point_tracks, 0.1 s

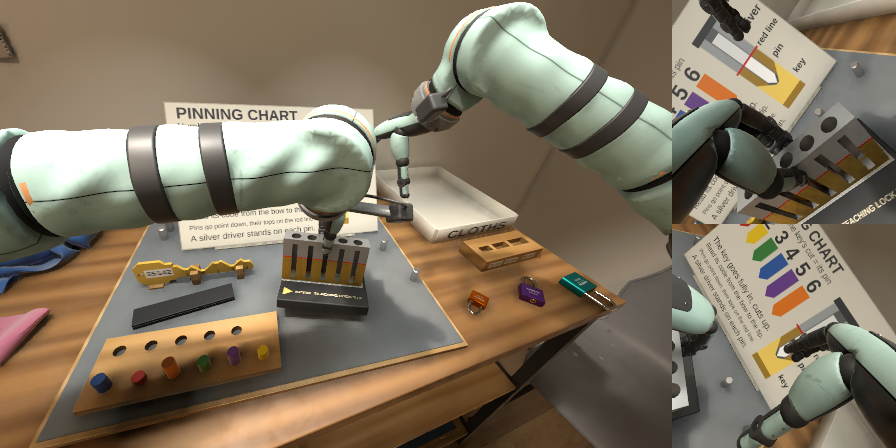R 72 -71 417, -11 84 53, -61 -48 64, 81, tips 13 -10 103, 18 89 104, 3 90 105. L -14 28 409, -10 80 59, 4 60 -80, 15, tips 12 -24 104, 19 -51 106, 5 -53 106. Base. Head -16 17. Camera 373, 9 -82 -57
0: (397.1, 96.2, 0.353)
1: (403.9, 191.0, 0.385)
2: (358.8, 167.8, 0.449)
3: (0.013, -0.010, 0.103)
4: (0.018, 0.089, 0.104)
5: (0.003, 0.090, 0.105)
10: (333.3, 170.5, 0.338)
11: (326.4, 248.3, 0.395)
12: (326.1, 233.7, 0.423)
13: (0.012, -0.024, 0.104)
14: (0.019, -0.051, 0.106)
15: (0.005, -0.053, 0.106)
base: (0.000, 0.000, 0.000)
head: (-0.275, 0.290)

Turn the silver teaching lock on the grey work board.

0: (397.7, 95.2, 0.350)
1: (404.5, 190.8, 0.382)
2: (359.1, 167.4, 0.446)
10: (335.8, 162.7, 0.331)
11: (328.8, 239.9, 0.394)
12: (326.9, 231.7, 0.409)
13: (0.017, -0.059, 0.087)
14: (0.016, -0.026, 0.092)
15: (0.004, -0.040, 0.100)
